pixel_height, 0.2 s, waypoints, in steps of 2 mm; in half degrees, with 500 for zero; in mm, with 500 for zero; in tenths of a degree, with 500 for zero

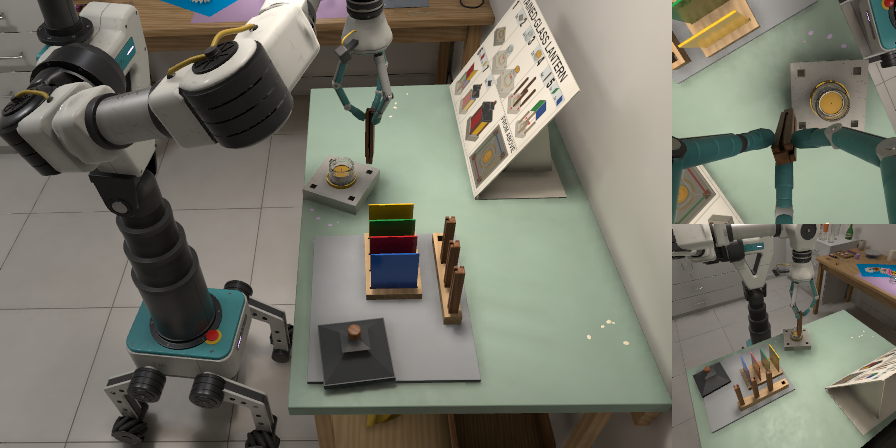R 36 639 888, 4 100 0, -51 2 86, 16, tips 0 -16 199, 12 7 197, -12 7 197. Base. Camera 1705, -3 72 69, 100 4 0

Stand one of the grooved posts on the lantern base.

R359104536499477499485t500503499i497498499m503497499 B500500500
